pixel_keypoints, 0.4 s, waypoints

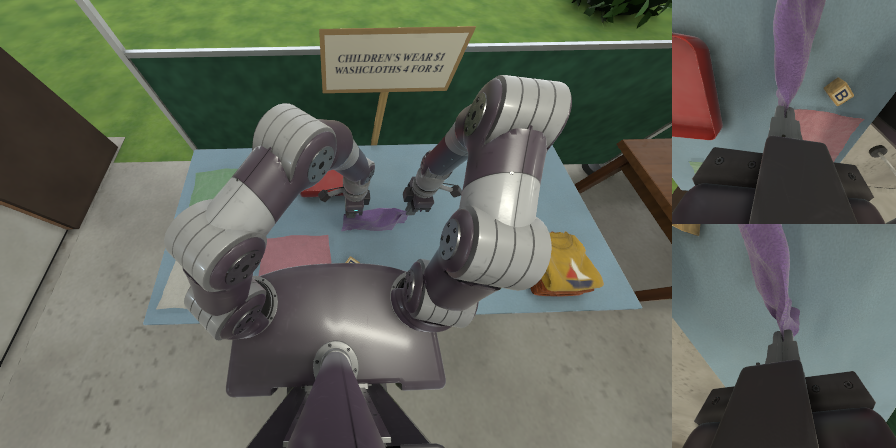R 247 -45 766, 0 44 90, -3 -90 44, 3. L 49 -34 762, -2 44 90, 3 90 -44, 2. Base. Camera 841, 0 -42 -91

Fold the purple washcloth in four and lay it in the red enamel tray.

R582458497571496491570484498 L514464496510497497510492491 B500500500
